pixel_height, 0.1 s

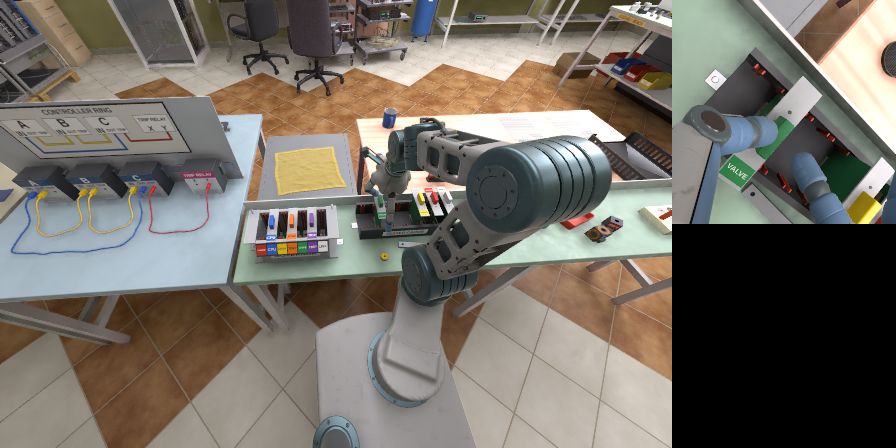R 151 559 538, -2 93 36, 100 0 7, 21, tips 0 -20 157, 124 0 138, 0 20 157, -124 0 138. Base. Camera 739, 0 81 59, 100 0 0

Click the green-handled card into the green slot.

R381192175500500500501t500500500i500500500m500500500r500500500 B500500500
